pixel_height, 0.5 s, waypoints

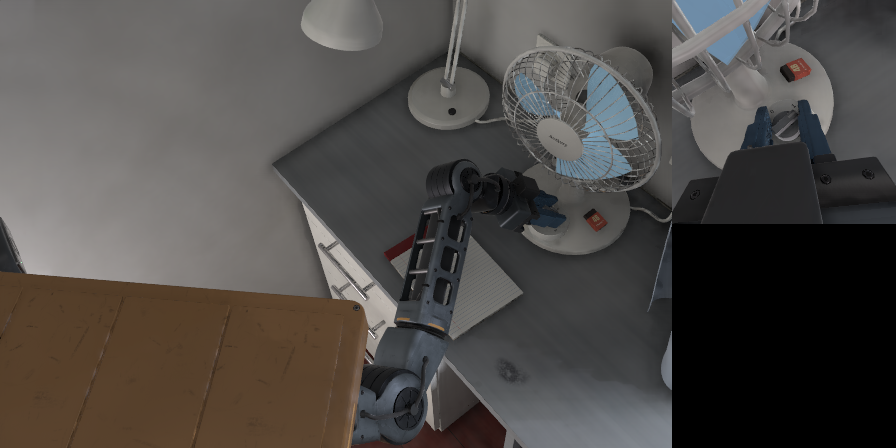R 229 1033 693, 76 63 13, 17 -1 -99, 31. Camera 1092, -12 82 56, 99 15 0

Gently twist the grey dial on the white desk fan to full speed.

R550210059500544491497
